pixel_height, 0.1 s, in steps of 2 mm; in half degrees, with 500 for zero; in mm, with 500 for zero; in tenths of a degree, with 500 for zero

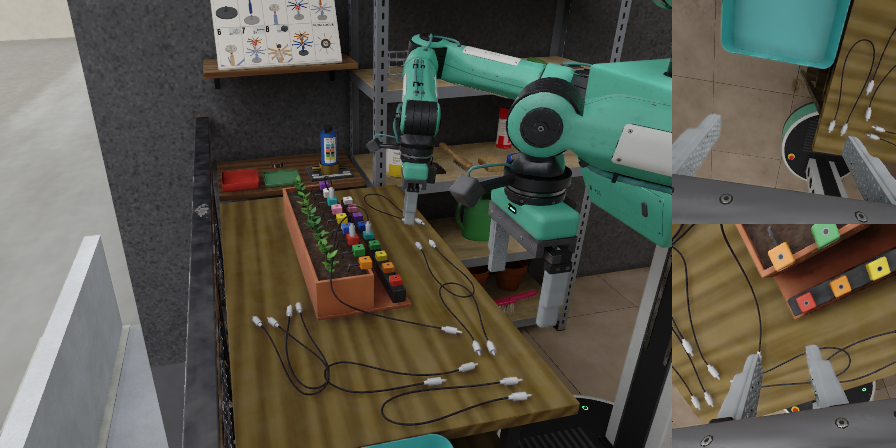R 145 517 1067, -9 99 -12, 6 12 99, 40. L 213 369 556, 0 100 0, -20 0 98, 110. Base. Camera 1569, -1 45 89, 100 2 0

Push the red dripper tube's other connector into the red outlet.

R425227523498506480500 L519286600 B500500500
